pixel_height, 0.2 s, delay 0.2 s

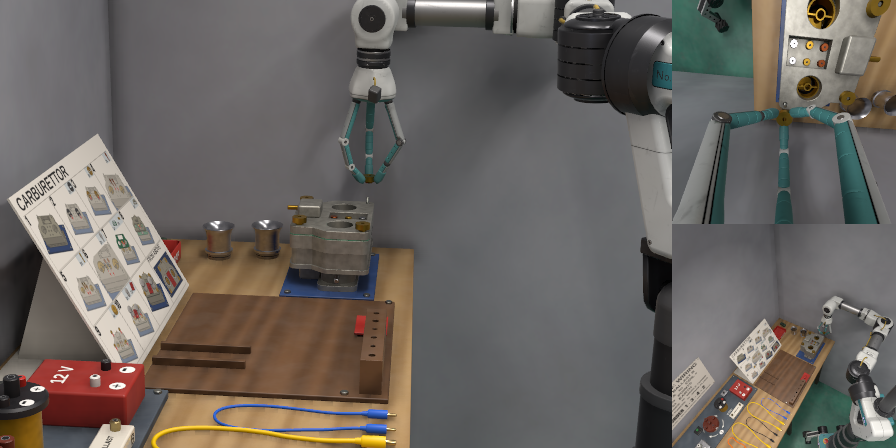R 70 487 1981, 0 100 5, -87 -3 49, 19, tips 0 -15 199, 14 8 199, -14 8 199. Base. Camera 644, 1 28 96, 100 -2 0

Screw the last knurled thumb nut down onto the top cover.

R367180148499500500485t500511497i484491493m515492495 B500500500
